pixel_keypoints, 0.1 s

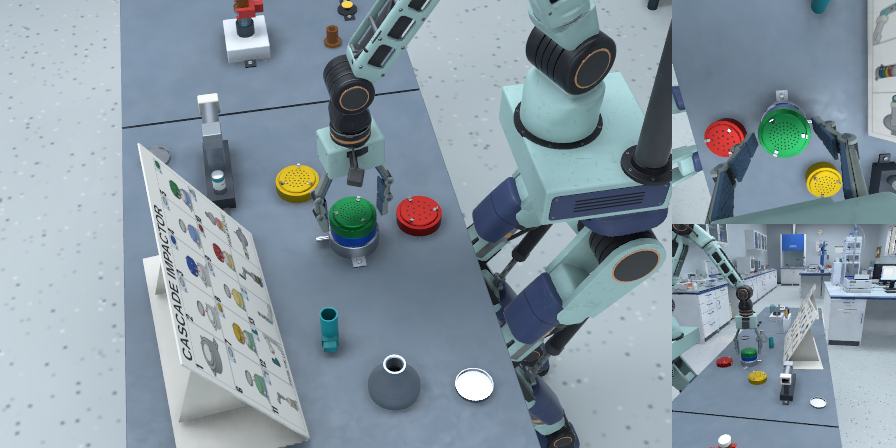R 29 -20 1629, 3 67 75, -94 28 -20, 93. Base. Camera 2068, -3 -67 -74

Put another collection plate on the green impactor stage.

R517399487550462488488490487 B500500500
